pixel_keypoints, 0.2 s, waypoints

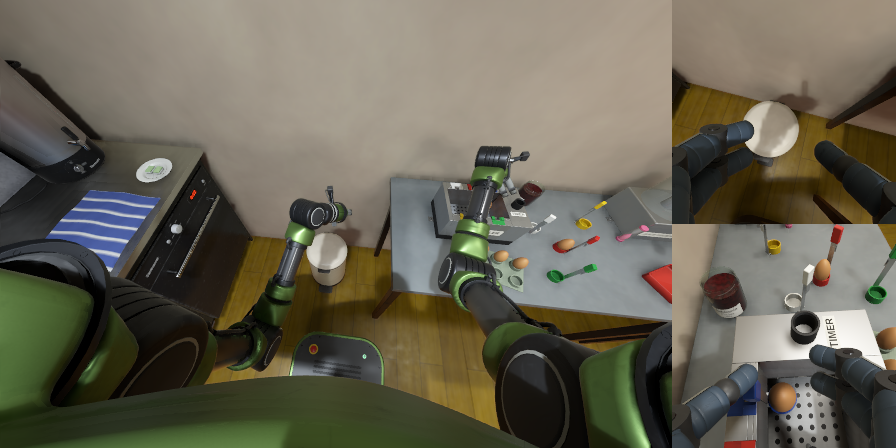R 600 -135 792, 69 46 55, -10 82 -56, 40, tips 0 -29 145, 12 28 147, -12 28 146. L -11 -39 824, -3 -4 100, 100 -5 3, 46, tips 0 32 145, 12 -31 146, -12 -31 146. Base. Camera 808, 0 -53 -85

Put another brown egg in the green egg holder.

R673438434672456462681479453t500496500i500504500m500504500 L497482499505482499487483499t500500500i500500500m500500500 B500500500
